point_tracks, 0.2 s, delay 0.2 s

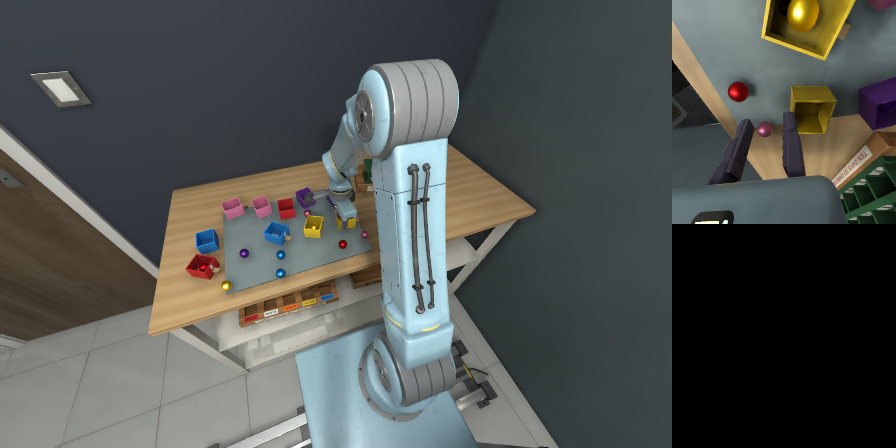R 12 -28 740, 0 66 75, -37 -69 62, 35. Base. Camera 625, 0 -66 -75
0: (339.2, 185.0, 0.650)
1: (342.1, 220.3, 0.723)
2: (335.6, 208.8, 0.757)
base: (0.000, 0.000, 0.000)

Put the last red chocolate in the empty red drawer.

0: (341.3, 200.3, 0.628)
1: (343.7, 235.4, 0.699)
2: (337.8, 222.7, 0.734)
